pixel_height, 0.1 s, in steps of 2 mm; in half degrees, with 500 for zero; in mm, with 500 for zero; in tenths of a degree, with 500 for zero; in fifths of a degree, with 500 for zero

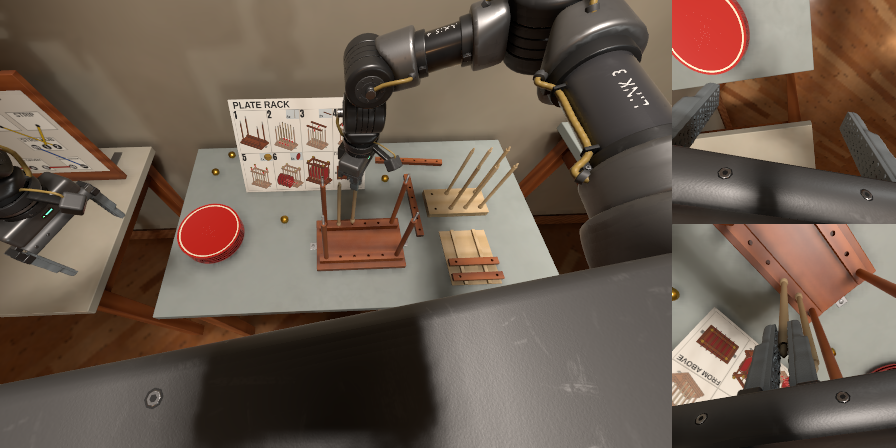R 50 542 414, 0 100 0, -46 0 -89, 9. L -439 441 210, 0 100 0, -33 0 -94, 110. Base. Head -11 61. Camera 1574, 0 88 48, 100 0 0

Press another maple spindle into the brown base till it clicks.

R355185509500500500491 L091238566 B500500500
